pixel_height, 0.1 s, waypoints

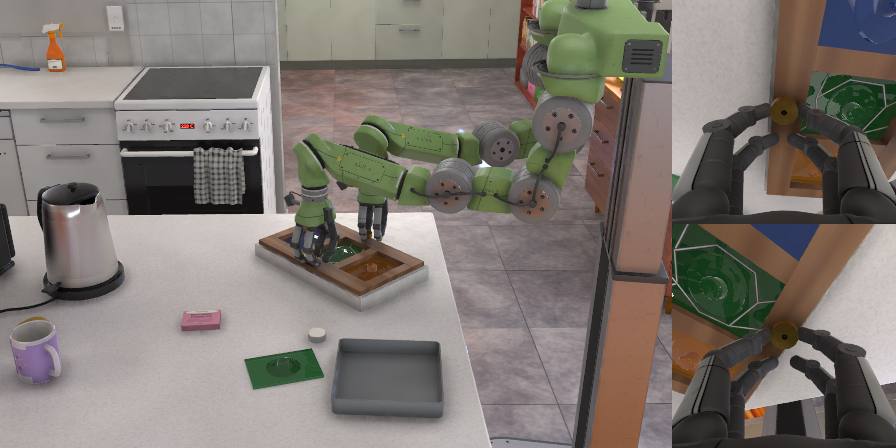R 80 854 1804, 0 100 0, 25 0 97, 25, tips 19 -19 146, 18 21 147, -18 14 145, -18 -15 145. L -57 853 1676, 0 100 0, 68 0 73, 25, tips 19 20 147, 18 -21 147, -18 -13 144, -18 12 144. Base. Camera 918, -1 42 91, 100 1 0

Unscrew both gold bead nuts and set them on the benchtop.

R371230064500421499485t500509497i501488496m500494497r500506497 L317254065501421500485t500491497i500513496m500505499r500495499 B500500500
